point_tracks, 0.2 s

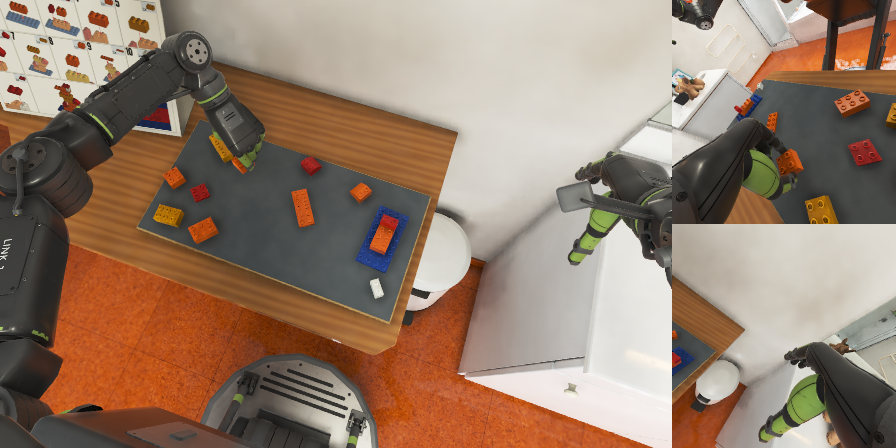R 311 -13 540, 0 36 93, 32 -88 34, 96, tips 15 -12 123, 21 106 124, 4 106 125, -13 107 122, -28 104 102. L -186 -127 852, 1 36 93, -67 -69 27, 15, tips 15 -25 124, 15 -66 125, 6 -44 64, -9 -41 57, -22 -41 52. Base. Camera 1563, 0 -36 -93
0: (645.8, 166.7, 0.428)
1: (575.9, 254.6, 0.520)
2: (586.7, 174.1, 0.560)
3: (0.015, -0.012, 0.123)
4: (0.021, 0.106, 0.124)
5: (0.004, 0.106, 0.125)
6: (-0.013, 0.107, 0.122)
7: (-0.028, 0.104, 0.102)
10: (227.3, 124.9, 0.740)
11: (236.7, 153.6, 0.857)
12: (247.3, 165.0, 0.848)
13: (0.015, -0.025, 0.124)
14: (0.015, -0.066, 0.125)
15: (0.006, -0.044, 0.064)
16: (-0.009, -0.041, 0.057)
17: (-0.022, -0.041, 0.052)
base: (0.000, 0.000, 0.000)

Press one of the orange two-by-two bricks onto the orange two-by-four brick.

0: (645.8, 166.8, 0.428)
1: (575.8, 254.8, 0.519)
2: (586.6, 174.2, 0.559)
10: (229.8, 125.4, 0.737)
11: (241.1, 156.7, 0.851)
12: (247.3, 163.2, 0.846)
13: (0.016, -0.042, 0.120)
14: (0.017, -0.049, 0.120)
15: (0.006, -0.044, 0.063)
16: (-0.010, -0.042, 0.057)
17: (-0.021, -0.041, 0.051)
